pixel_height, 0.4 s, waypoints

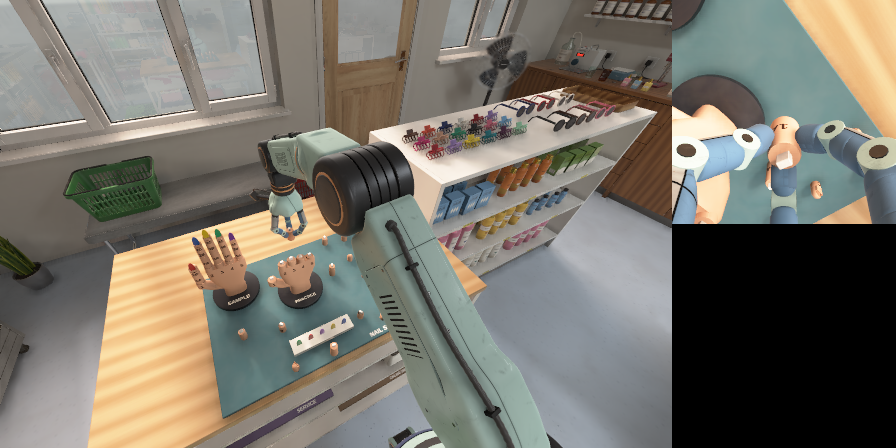R -137 557 568, 0 100 0, 69 0 73, 16, tips 0 -16 146, 14 9 146, -14 8 145. Base. Camera 712, 0 68 73, 100 0 0

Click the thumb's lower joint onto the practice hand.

R279230185500420500485t500516492i480488487m520489487 B500500500
